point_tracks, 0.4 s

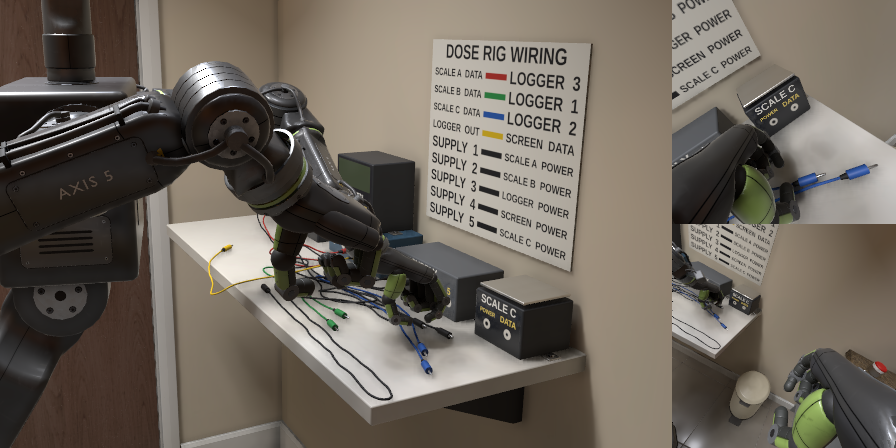R -11 67 704, -6 88 47, 89 -17 43, 10, tips 18 29 106, 17 65 108, 6 43 74, -10 40 66, -21 39 60. L 134 166 1218, 12 99 6, -96 13 -26, 10, tips 17 -29 106, 18 -65 108, 6 -43 74, -10 -40 66, -21 -39 60. Base. Camera 504, 1 -97 -25
0: (330.7, 178.0, 0.648)
1: (309.1, 297.8, 0.697)
2: (337.3, 291.2, 0.710)
3: (0.018, 0.029, 0.106)
4: (0.017, 0.065, 0.108)
5: (0.006, 0.043, 0.074)
6: (-0.010, 0.040, 0.066)
7: (-0.021, 0.039, 0.060)
10: (409.2, 252.3, 1.211)
11: (409.2, 326.9, 1.214)
12: (426.1, 323.9, 1.222)
13: (0.017, -0.029, 0.106)
14: (0.018, -0.065, 0.108)
15: (0.006, -0.043, 0.074)
16: (-0.010, -0.040, 0.066)
17: (-0.021, -0.039, 0.060)
base: (0.000, 0.000, 0.000)

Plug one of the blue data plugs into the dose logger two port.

0: (330.7, 178.1, 0.648)
1: (309.0, 298.0, 0.697)
2: (337.7, 291.2, 0.710)
3: (0.017, 0.030, 0.107)
4: (0.018, 0.065, 0.107)
5: (0.006, 0.043, 0.075)
7: (-0.021, 0.039, 0.059)
10: (412.0, 253.5, 1.208)
11: (411.0, 328.2, 1.211)
12: (428.2, 325.5, 1.218)
14: (0.017, -0.064, 0.108)
15: (0.006, -0.044, 0.073)
